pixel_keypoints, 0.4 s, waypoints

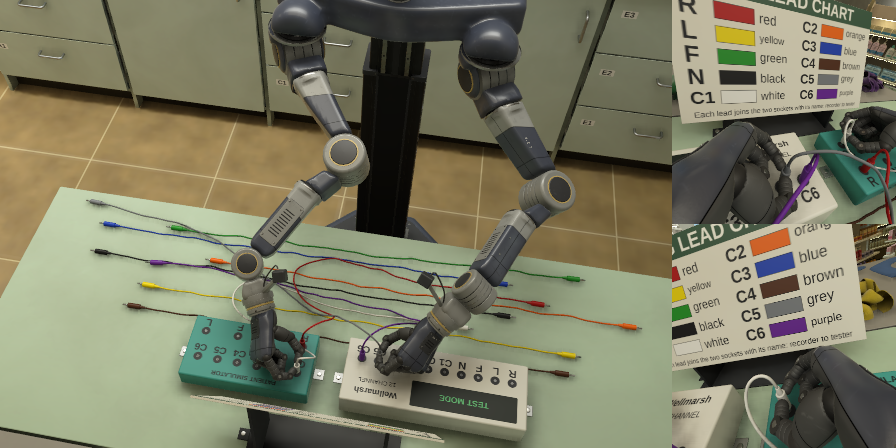R -76 295 1486, 70 66 28, -43 70 -58, 1, tips 18 35 106, 19 57 108, 6 45 62, -10 43 55, -22 42 51. L 84 268 1487, -71 28 64, 24 -76 60, 1, tips 17 -35 106, 18 -57 108, 7 -46 62, -10 -44 55, -22 -42 50. Base. Camera 1427, 1 -61 -80

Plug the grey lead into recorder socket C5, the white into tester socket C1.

R421661496463712501459721503t502519489i503483489m500500501r500499500l500500500 L586684507540694505539704508t501485492i503514492m500501501r500500501l500500500 B500500500
